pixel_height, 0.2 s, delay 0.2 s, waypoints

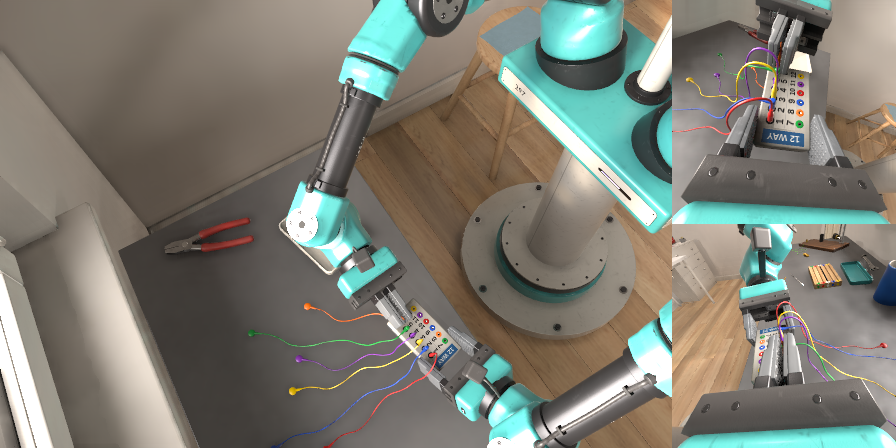R 24 885 295, 56 23 -79, -81 -4 -58, 4. L 88 929 251, -66 26 70, 73 0 69, 60. Camera 1016, -8 88 46, 100 9 0

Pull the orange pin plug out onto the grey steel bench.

R399317134504488499496 L440351084499501499490
